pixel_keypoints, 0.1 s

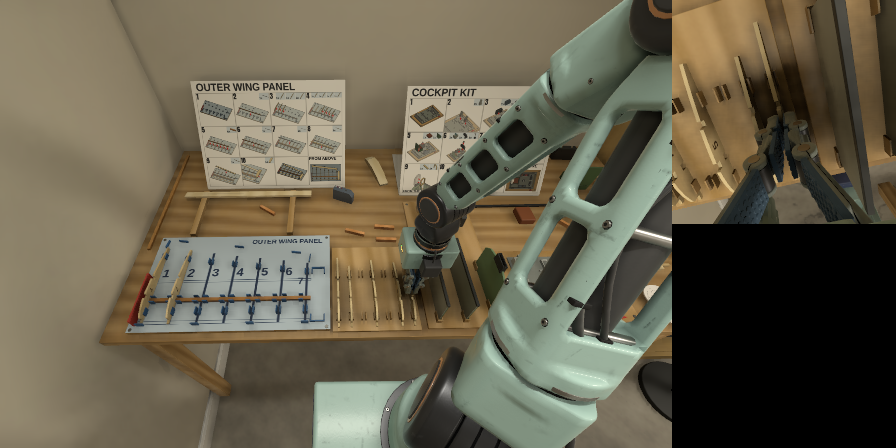R 173 140 711, 0 62 78, 100 -1 1, 3. Base. Head -1 52. Camera 1536, 0 -62 -78

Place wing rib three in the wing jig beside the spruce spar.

R588541479572585482579585482
